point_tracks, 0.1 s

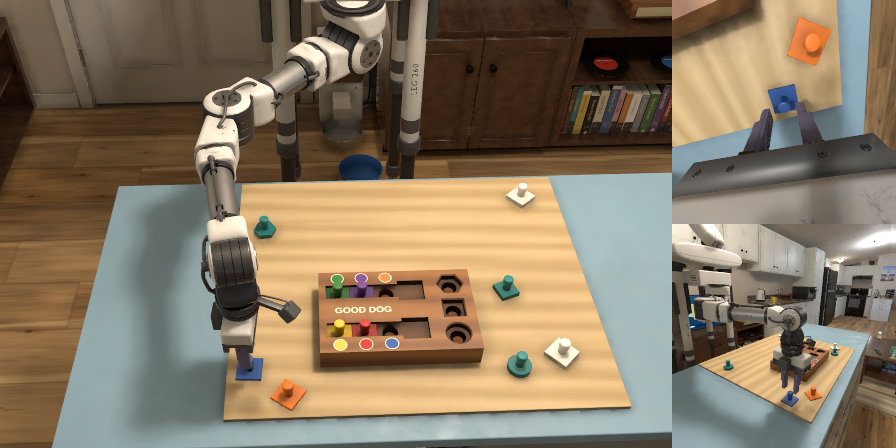R -150 214 1243, 1 71 71, -3 70 -71, 34. Base. Camera 1093, 0 -71 -71
0: (238.5, 305.3, 1.158)
1: (247.3, 337.3, 1.262)
2: (243.8, 363.7, 1.224)
base: (0.000, 0.000, 0.000)

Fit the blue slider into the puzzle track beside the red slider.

0: (240.0, 312.3, 1.168)
1: (248.4, 344.6, 1.270)
2: (245.5, 368.4, 1.236)
